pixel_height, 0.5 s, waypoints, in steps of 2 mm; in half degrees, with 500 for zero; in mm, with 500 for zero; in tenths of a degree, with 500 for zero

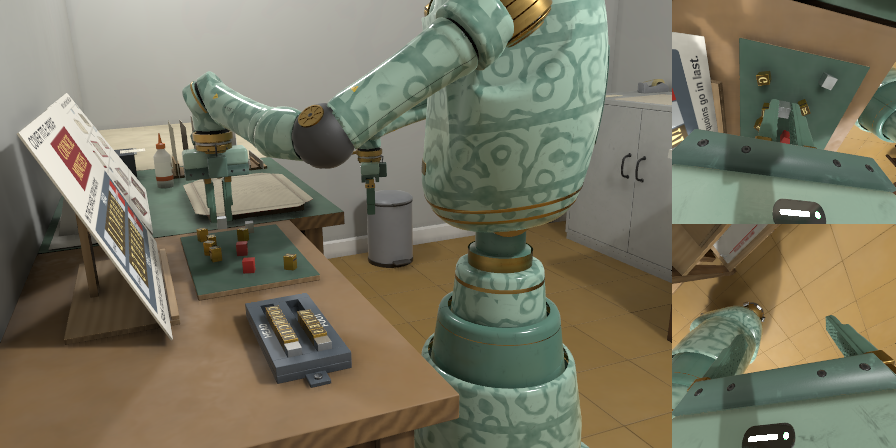R 75 436 1592, 0 100 -1, 4 1 100, 110. L -224 298 1061, 0 100 0, 96 0 29, 16. Base. Camera 1181, -1 29 96, 100 5 0

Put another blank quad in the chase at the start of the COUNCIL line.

R370203372 L234226449497498508484 B500500500
